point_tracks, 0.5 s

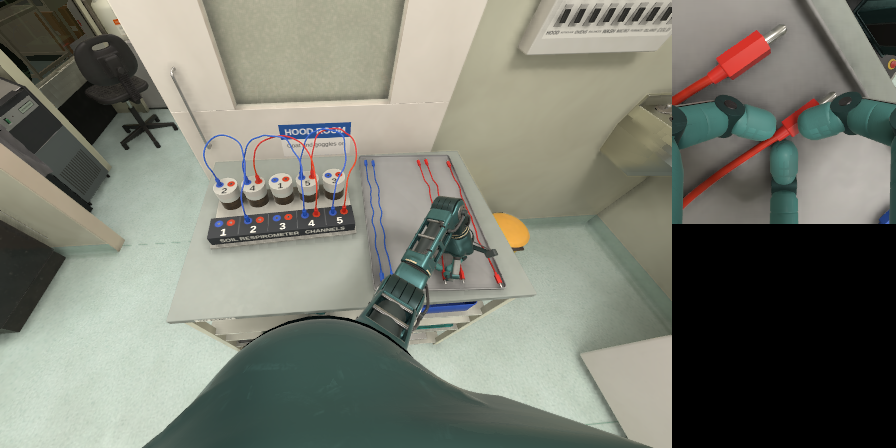R 330 148 761, -4 84 54, -91 19 -36, 16, tips 0 -15 137, 16 9 135, -13 8 137. Base. Head -8 54. Camera 1571, 0 -58 -81
0: (454.7, 239.7, 0.697)
1: (447.6, 269.9, 0.768)
2: (438.6, 273.0, 0.755)
3: (0.000, -0.015, 0.137)
4: (0.016, 0.009, 0.135)
5: (-0.013, 0.008, 0.137)
base: (0.000, 0.000, 0.000)
head: (-0.144, 0.950)

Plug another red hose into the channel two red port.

0: (453.0, 241.4, 0.706)
1: (445.1, 271.4, 0.776)
2: (438.1, 273.9, 0.765)
3: (0.000, -0.010, 0.137)
4: (0.014, 0.008, 0.137)
5: (-0.011, 0.007, 0.136)
